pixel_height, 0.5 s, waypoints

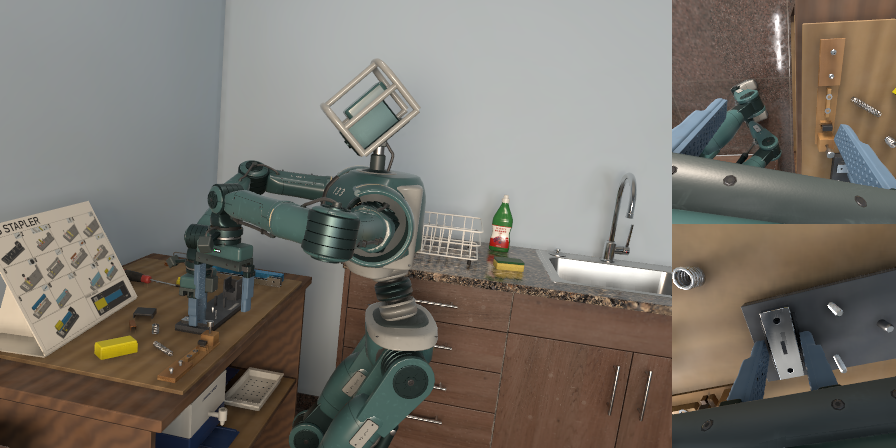R -303 537 1392, 1 100 0, 23 0 97, 33. L -200 397 1150, 0 100 1, -88 0 48, 110. Base. Camera 577, 2 19 98, 100 -9 0

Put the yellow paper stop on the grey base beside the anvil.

R199307061500498500500 B500500500
